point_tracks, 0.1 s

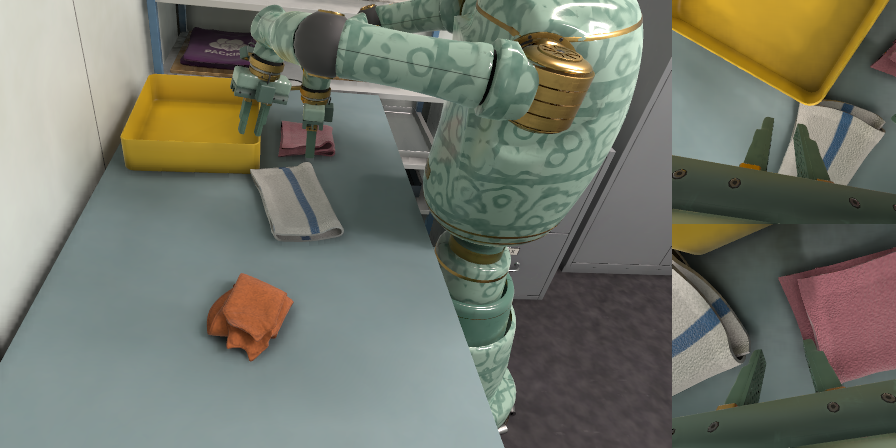R -62 -183 1220, -11 81 58, -2 -59 81, 44. L -183 -204 1077, -31 81 50, 88 6 47, 24. Base. Camera 1431, 11 -79 -60
0: (313.7, 100.0, 1.150)
1: (309.0, 153.3, 1.194)
2: (309.5, 141.0, 1.246)
10: (263.1, 73.5, 1.017)
11: (259.3, 128.8, 1.087)
12: (239.2, 125.8, 1.066)
base: (0.000, 0.000, 0.000)

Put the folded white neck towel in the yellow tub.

0: (314.1, 98.1, 1.148)
1: (309.4, 151.6, 1.192)
2: (309.9, 139.4, 1.243)
10: (263.0, 73.6, 1.017)
11: (259.2, 128.9, 1.087)
12: (239.1, 125.9, 1.066)
